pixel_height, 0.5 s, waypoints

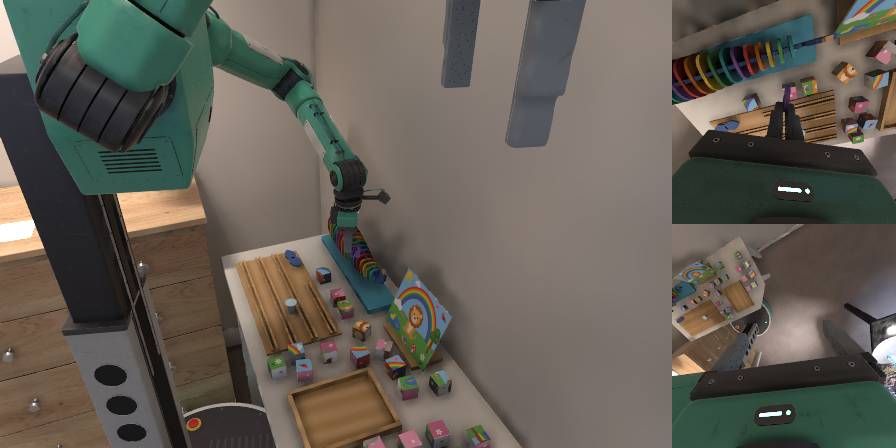R 96 89 308, 0 100 0, 11 0 -99, 110. L 20 711 1062, -1 100 0, -9 0 -100, 5. Base. Camera 889, -1 52 86, 100 2 0

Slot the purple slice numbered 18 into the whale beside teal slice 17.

R486092800 L369249181500459500495 B500500500
